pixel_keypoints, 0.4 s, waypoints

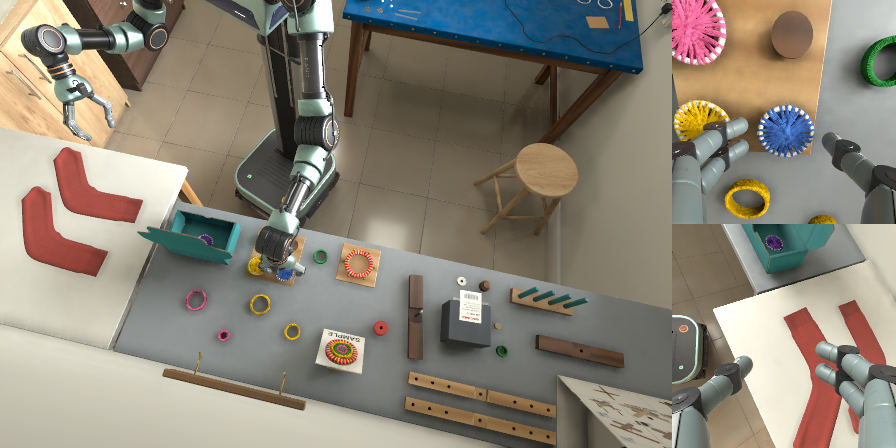R -675 -269 1088, 22 79 57, -57 58 -58, 59, tips 0 -38 146, 12 38 147, -12 38 147. L -155 136 1132, -3 38 92, 98 20 -5, 70, tips 0 45 145, 12 -42 146, -12 -42 147. Base. Camera 1131, 3 -38 -92

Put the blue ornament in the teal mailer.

R237295500277347502249367498t500500500i500501500m500501500 L444551514459573512435565511t500495500i500508500m500508500 B500500500
